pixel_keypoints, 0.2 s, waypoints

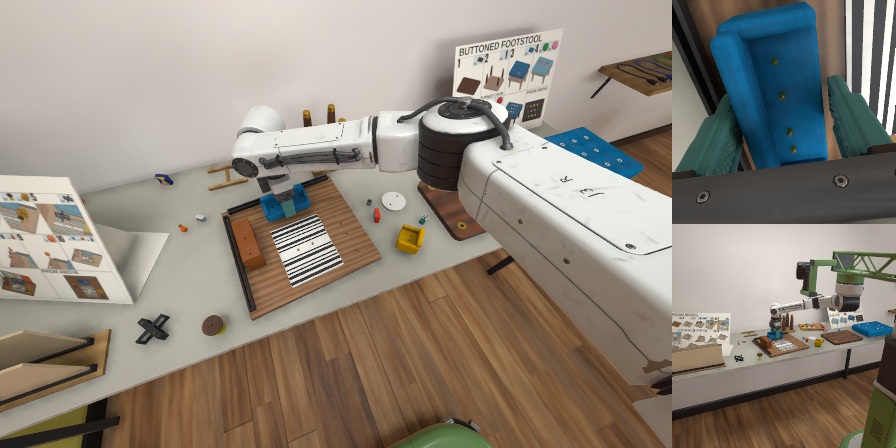R -140 -59 640, 1 54 84, 45 75 -48, 66. Base. Head -20 57. Camera 559, 0 -54 -84

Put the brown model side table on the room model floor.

R437405455441441463452473461 B500499500 E501500
